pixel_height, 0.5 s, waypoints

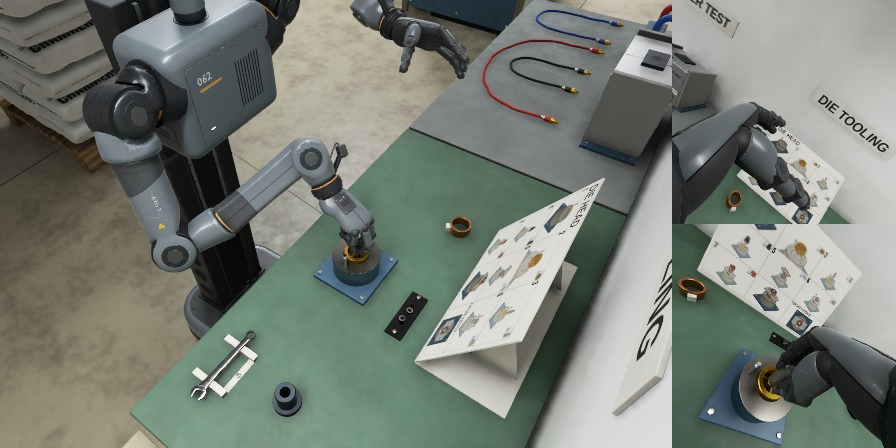R 23 813 656, 2 100 0, 73 -1 -68, 15, tips 16 32 123, 25 64 125, 6 65 124, -13 41 59. L 180 513 858, 7 27 -96, -100 3 -6, 96, tips 17 13 122, 29 -106 123, 6 -107 125, -18 -107 121. Base. Camera 918, -2 76 65, 100 3 0

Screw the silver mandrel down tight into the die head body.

R355239105499511501506t500497500i500503500m500504500r500500502 L433063405 B500500500
